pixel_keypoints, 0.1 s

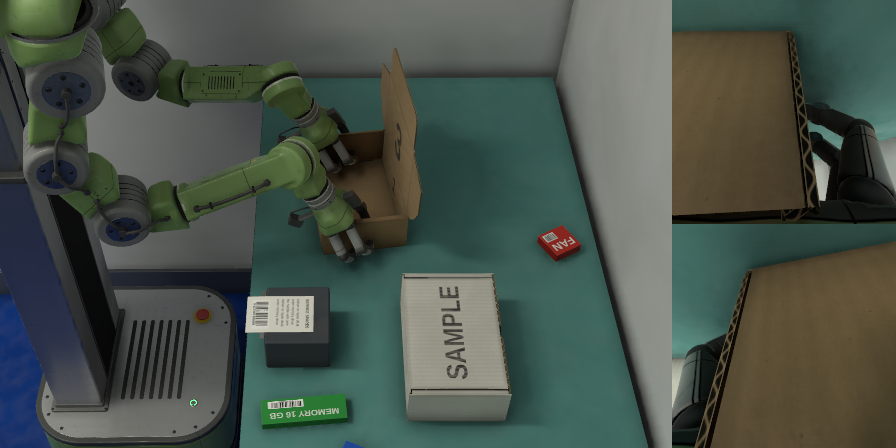R 54 39 1792, 52 58 63, 1 -74 67, 15, tips 19 -18 130, 18 13 127, -18 12 129, -18 -16 129. L 23 -137 1946, 51 50 71, -13 -76 63, 6, tips 18 11 128, 18 -11 128, -18 -9 128, -18 12 129. Base. Camera 1355, 0 -68 -74

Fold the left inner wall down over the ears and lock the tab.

R495480504527546503527523505t500502499i500507507m500500500r500501500 L479362508508404507510414509t500498499i500504498m500504498r500493498 B500500500
